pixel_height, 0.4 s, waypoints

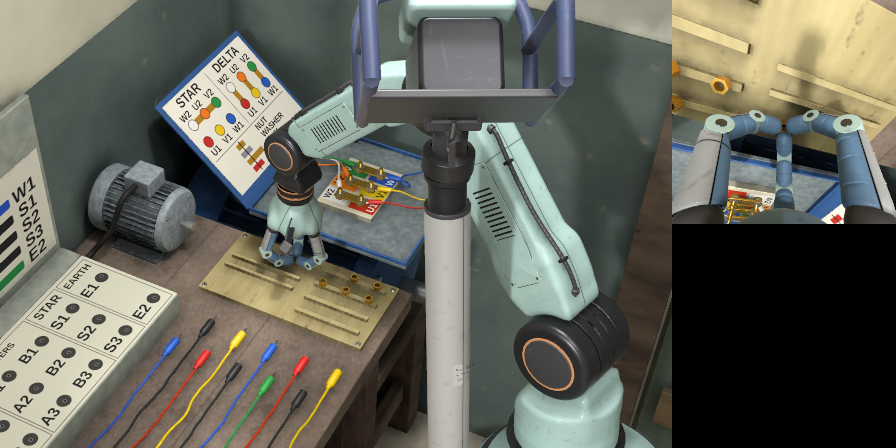R -48 1329 1357, -1 100 0, -79 -1 61, 7, tips 0 -12 133, 10 6 132, -10 6 132. Base. Camera 1344, 1 67 74, 100 -2 0

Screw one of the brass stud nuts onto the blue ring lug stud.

R297248039500487500493t500505497i493496496m506496496
